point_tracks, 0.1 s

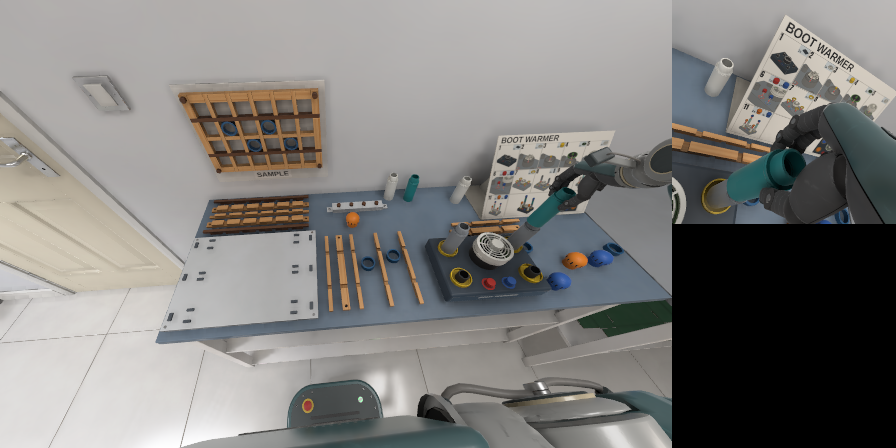R 565 -63 561, 1 61 79, 26 -77 59, 30, tips 18 22 124, 26 67 125, 7 66 124, -10 43 56, -22 42 51. Base. Camera 668, 0 -62 -78
0: (606.0, 157.6, 0.466)
1: (563.9, 205.1, 0.546)
2: (557.2, 191.0, 0.576)
3: (0.018, 0.022, 0.124)
4: (0.026, 0.067, 0.125)
5: (0.007, 0.066, 0.124)
6: (-0.010, 0.043, 0.056)
7: (-0.022, 0.042, 0.051)
base: (0.000, 0.000, 0.000)

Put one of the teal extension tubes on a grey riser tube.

0: (595.9, 167.9, 0.486)
1: (556.4, 210.9, 0.569)
2: (551.8, 201.3, 0.590)
3: (0.020, 0.066, 0.104)
4: (0.021, 0.046, 0.117)
5: (0.006, 0.045, 0.115)
6: (-0.011, 0.042, 0.056)
7: (-0.021, 0.041, 0.051)
